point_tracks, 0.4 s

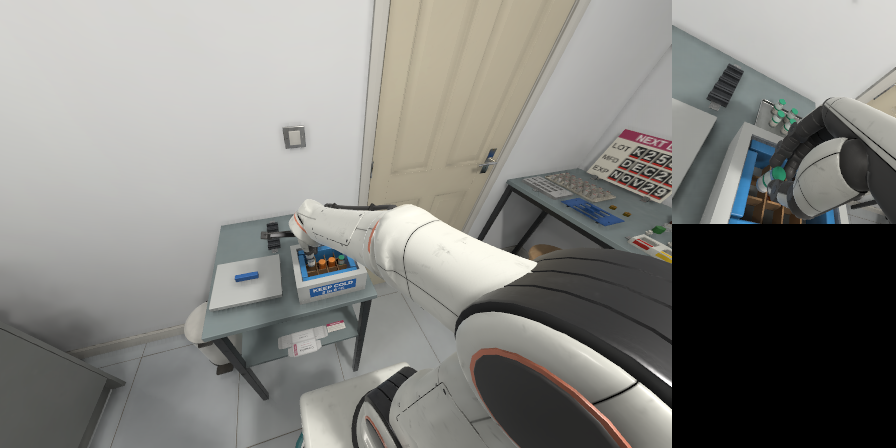R -84 99 752, -3 74 67, -4 -67 74, 12, tips 21 51 176, 34 85 178, 9 82 177, -14 61 79, -31 60 72. Base. Camera 710, 0 -76 -65
0: (308.5, 226.2, 0.672)
1: (309.9, 256.2, 0.740)
2: (310.3, 248.9, 0.764)
3: (0.021, 0.051, 0.176)
4: (0.034, 0.085, 0.178)
5: (0.009, 0.082, 0.177)
6: (-0.014, 0.061, 0.079)
7: (-0.031, 0.060, 0.072)
base: (0.000, 0.000, 0.000)

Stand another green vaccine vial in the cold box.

0: (309.9, 236.1, 0.698)
1: (311.0, 262.7, 0.771)
2: (311.2, 258.2, 0.786)
3: (0.022, 0.060, 0.174)
4: (0.033, 0.080, 0.176)
5: (0.009, 0.079, 0.175)
6: (-0.015, 0.062, 0.079)
